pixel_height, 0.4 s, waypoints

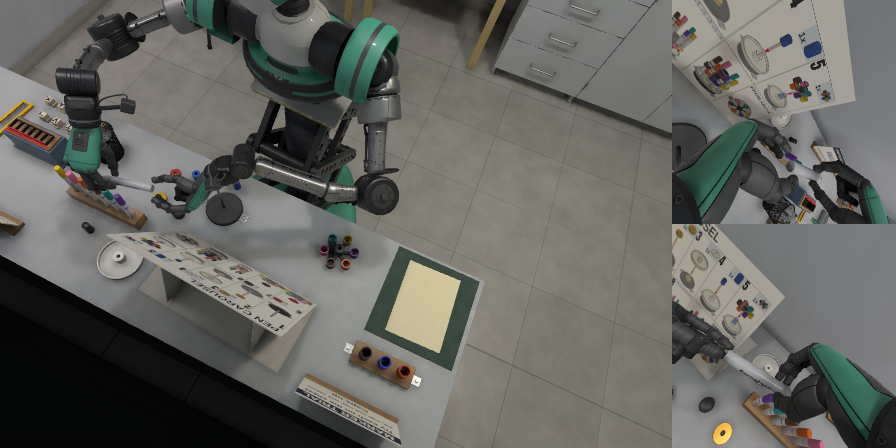R -459 849 515, 7 100 2, -21 4 -98, 14, tips 15 33 123, 23 62 125, 6 62 125, -10 42 58, -22 41 52. L -351 855 491, -98 5 20, 8 -82 56, 32, tips 15 -23 124, 23 -70 125, 6 -70 125, -10 -40 66, -21 -39 60. Base. Camera 1072, 6 90 44, 100 -7 0

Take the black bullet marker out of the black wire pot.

R122180224500500500486t500504499i500497499m500497499r500500500l501499501 L146187215500499501487t500490499i500507499m501506499r500500498l500499498 B500500500
